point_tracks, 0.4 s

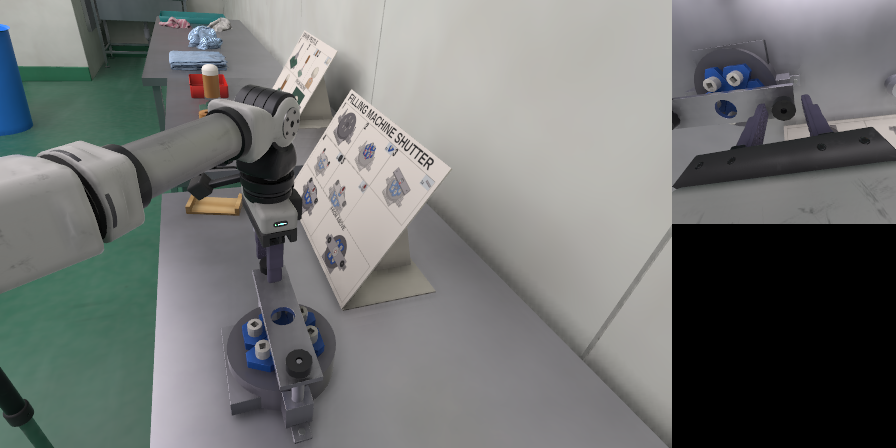R -102 57 581, -9 82 56, -42 -54 73, 48. Base. Camera 503, 8 -83 -56
0: (266.6, 191.9, 0.514)
1: (274.5, 275.2, 0.556)
2: (261.5, 247.7, 0.606)
base: (0.000, 0.000, 0.000)

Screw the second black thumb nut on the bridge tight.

0: (266.9, 191.8, 0.514)
1: (285.2, 270.2, 0.567)
2: (251.0, 252.0, 0.595)
